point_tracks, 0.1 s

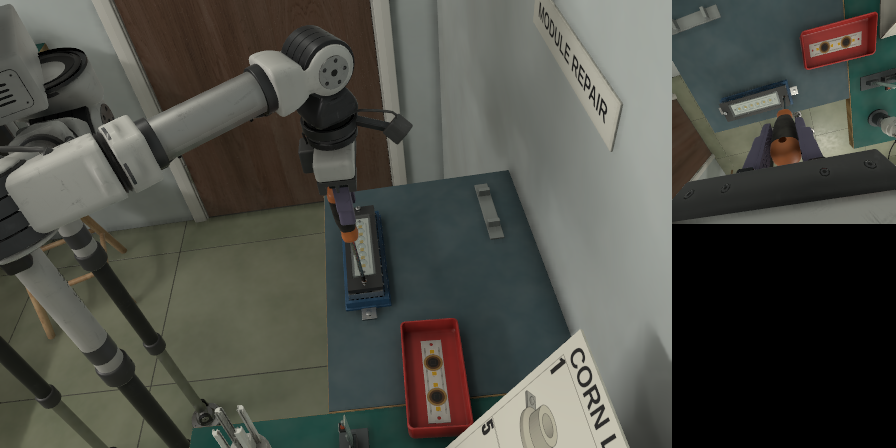R 16 -25 805, 16 70 70, -2 71 -71, 31. Camera 759, -16 -70 -70
0: (331.8, 135.0, 0.721)
1: (346.3, 192.4, 0.823)
2: (346.2, 217.9, 0.787)

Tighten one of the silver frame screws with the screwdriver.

0: (332.7, 136.0, 0.723)
1: (353.7, 195.4, 0.819)
2: (339.4, 215.3, 0.795)
